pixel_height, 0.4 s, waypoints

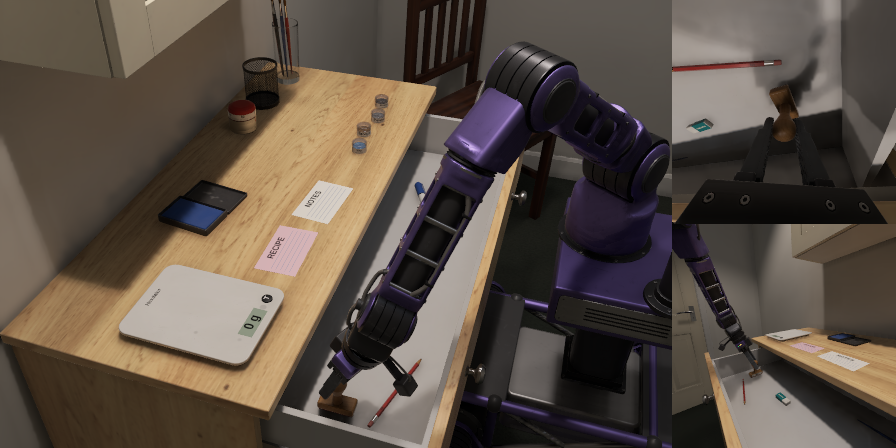R -9 901 746, -30 91 29, -69 0 -72, 30. Camera 964, 0 61 79, 100 1 0

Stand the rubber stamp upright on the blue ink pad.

R352335176500500500470
